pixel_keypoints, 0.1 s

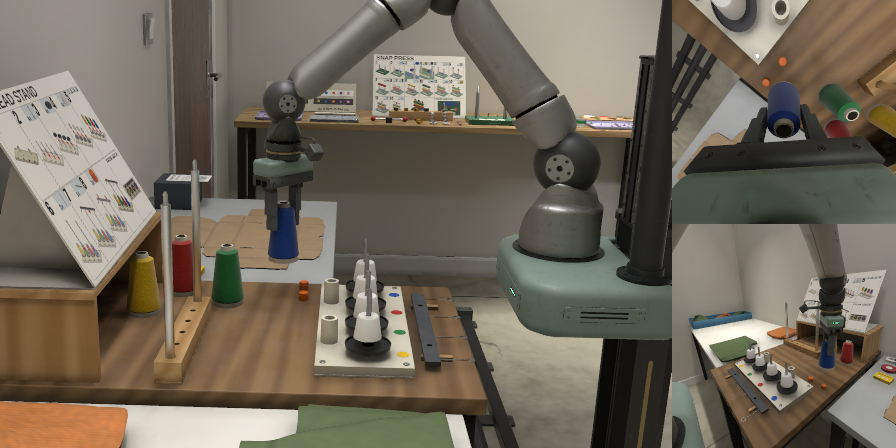R -99 -5 1558, -3 96 27, -67 18 -72, 46. Camera 1353, 2 -96 -27

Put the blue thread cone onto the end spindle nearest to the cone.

R469377486480469485457477488
